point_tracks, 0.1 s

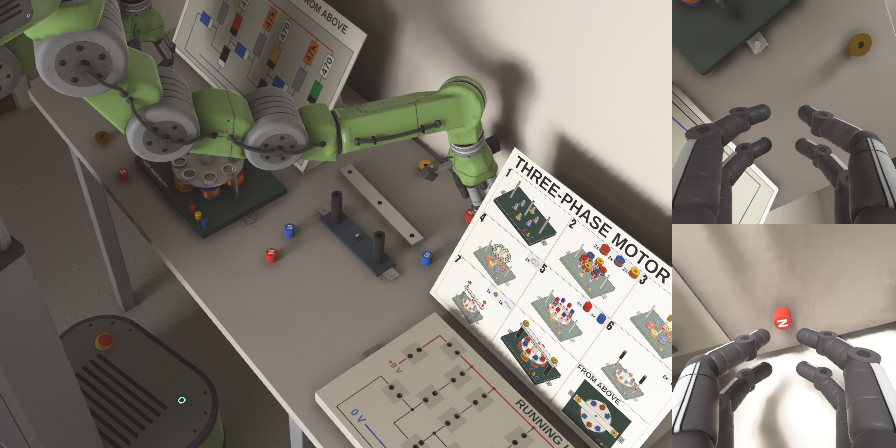R 260 -51 1589, 26 55 79, -36 -71 61, 24, tips 19 -20 147, 18 20 147, -18 20 147, -18 -20 146. L -371 -304 1739, 0 66 75, -100 3 -2, 24, tips 18 20 147, 18 -20 146, -18 -20 146, -18 20 146. Base. Camera 2005, 0 -66 -75
0: (469.5, 154.3, 1.494)
1: (483.9, 203.2, 1.576)
2: (472.9, 186.7, 1.602)
3: (0.019, -0.020, 0.147)
4: (0.018, 0.020, 0.147)
5: (-0.018, 0.020, 0.147)
6: (-0.018, -0.020, 0.146)
10: (138.2, 20.2, 1.648)
11: (137.4, 70.7, 1.738)
12: (159.8, 70.1, 1.740)
13: (0.018, 0.020, 0.147)
14: (0.018, -0.020, 0.146)
15: (-0.018, -0.020, 0.146)
16: (-0.018, 0.020, 0.146)
base: (0.000, 0.000, 0.000)

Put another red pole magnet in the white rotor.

0: (469.6, 157.8, 1.499)
1: (484.7, 206.1, 1.581)
2: (474.0, 189.7, 1.607)
4: (0.018, 0.020, 0.146)
6: (-0.018, -0.020, 0.147)
10: (137.9, 20.2, 1.649)
11: (137.2, 70.7, 1.739)
12: (159.5, 70.1, 1.740)
13: (0.018, 0.021, 0.146)
16: (-0.018, 0.019, 0.146)
